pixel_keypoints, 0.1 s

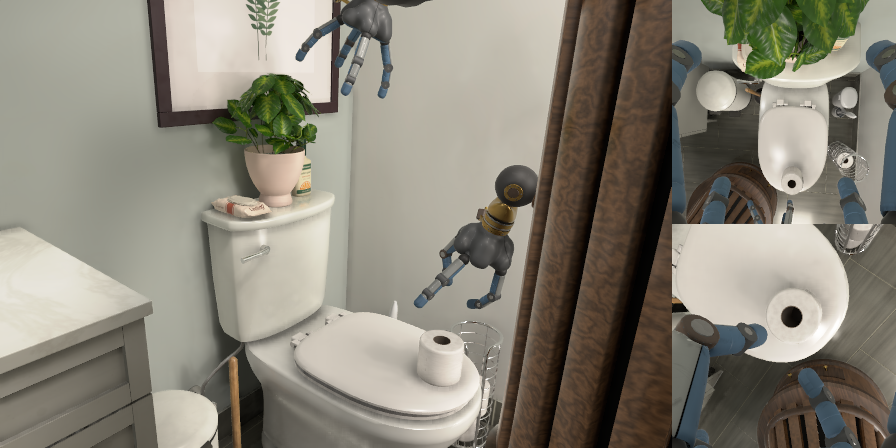R 283 150 1102, -25 79 56, 57 58 -58, 53, tips 0 -37 179, 146 0 158, 0 36 179, -146 0 158. L 17 -364 1180, -42 77 48, -7 -55 83, 195, tips 0 110 179, 110 0 179, 0 -109 179, -110 0 179. Camera 1167, 2 -95 -31

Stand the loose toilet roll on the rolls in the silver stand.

R643552508609594509635629506t500500500i501500499m500500500r499500499 L527220507502271506509312507t500499501i500500500m500500500r500500500
